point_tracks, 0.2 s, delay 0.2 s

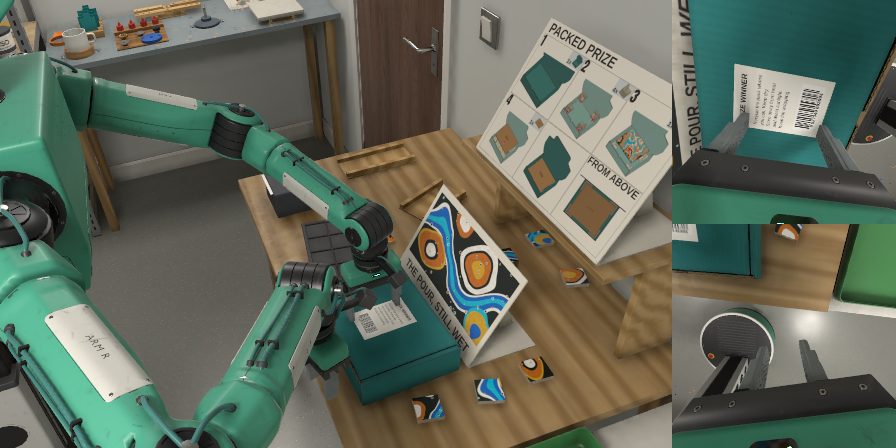R -22 252 1030, 9 78 62, 58 46 -67, 40. L 76 168 1309, 8 79 61, -93 28 -24, 90. Base. Camera 1020, -7 -78 -62
0: (313.0, 329.4, 0.956)
1: (310.7, 368.9, 1.050)
2: (331.9, 392.2, 1.010)
10: (369.6, 261.3, 1.235)
11: (347.7, 314.0, 1.296)
12: (396.8, 297.1, 1.322)
base: (0.000, 0.000, 0.000)

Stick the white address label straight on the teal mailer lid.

0: (313.8, 329.4, 0.956)
1: (311.5, 368.9, 1.050)
2: (332.7, 392.3, 1.010)
10: (370.9, 263.9, 1.241)
11: (357.5, 313.0, 1.306)
12: (388.5, 302.6, 1.323)
